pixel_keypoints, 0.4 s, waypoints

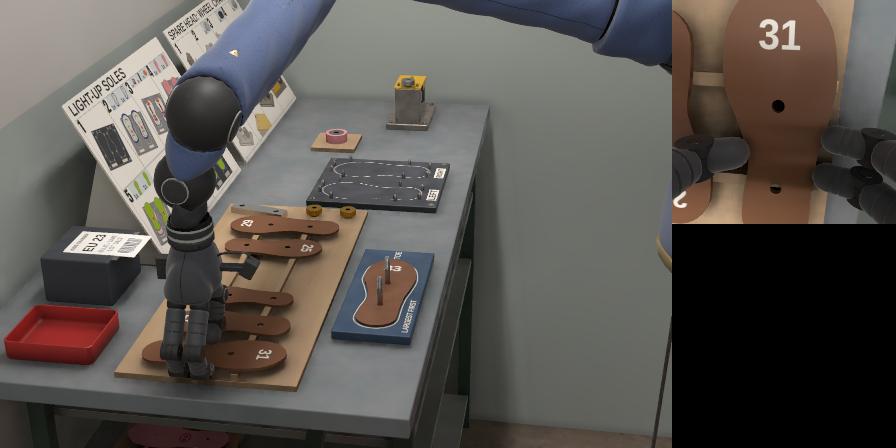R -178 180 1507, 4 89 45, -19 45 -87, 49, tips 0 -37 162, 15 36 161, -15 33 160. Camera 789, -3 -91 -41

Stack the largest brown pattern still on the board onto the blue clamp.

R360578499373677495361710503t500506497i500493498m500497499
